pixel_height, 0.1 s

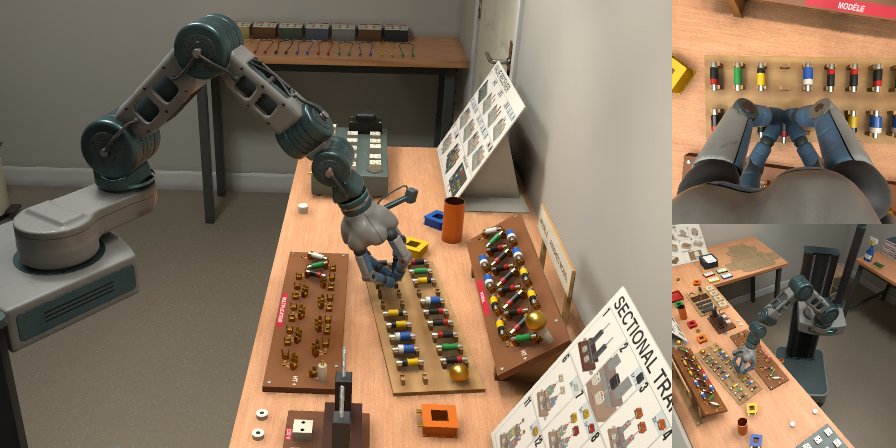R 119 735 1299, 45 89 4, -56 32 -77, 7, tips 0 -9 153, 8 0 152, 0 17 156, -17 0 156. Base. Camera 794, 1 44 90, 100 -1 0

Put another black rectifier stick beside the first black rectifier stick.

R393270066500499500493t500514491i477500483m500468478r532500478 B500500500
